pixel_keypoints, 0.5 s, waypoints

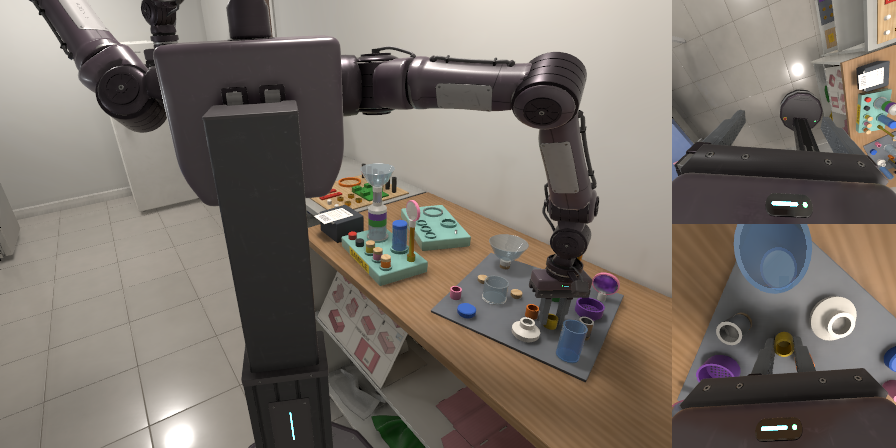R 498 217 931, 4 90 44, -100 2 7, 26. L -444 -359 1124, 5 90 44, 99 -10 9, 110. Base. Camera 662, -5 -90 -44

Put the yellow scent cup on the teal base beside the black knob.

R725548483719616485711616483 L331237500365304500317309500 B500500500
